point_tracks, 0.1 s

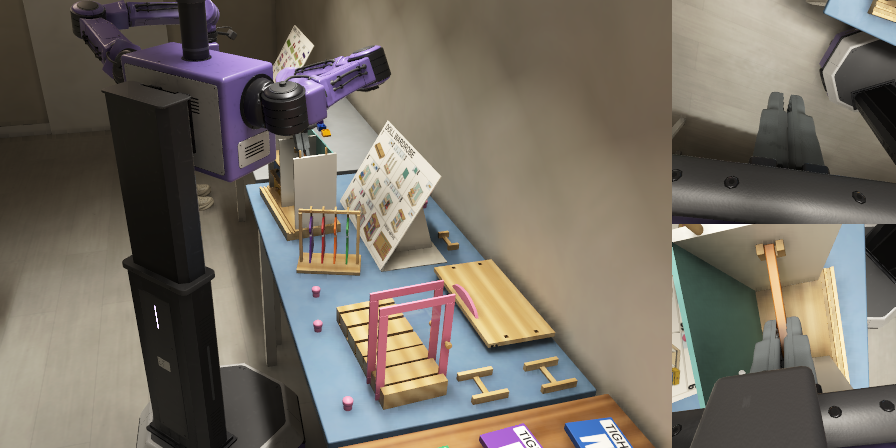R -92 -198 1878, 17 98 3, -94 17 -29, 7. L -400 -459 2080, 0 87 49, 42 44 -79, 4. Base. Camera 962, 1 -87 -49
0: (295.7, 113.2, 1.875)
1: (307.4, 153.7, 1.882)
2: (298.5, 155.1, 1.874)
10: (206.0, 41.0, 2.021)
11: (210.5, 80.0, 2.070)
12: (208.4, 77.9, 2.089)
base: (0.000, 0.000, 0.000)

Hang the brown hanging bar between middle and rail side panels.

0: (295.6, 113.2, 1.875)
1: (309.1, 153.5, 1.884)
2: (296.8, 155.3, 1.873)
10: (206.0, 41.0, 2.021)
11: (210.6, 80.1, 2.069)
12: (208.3, 77.8, 2.091)
base: (0.000, 0.000, -0.001)
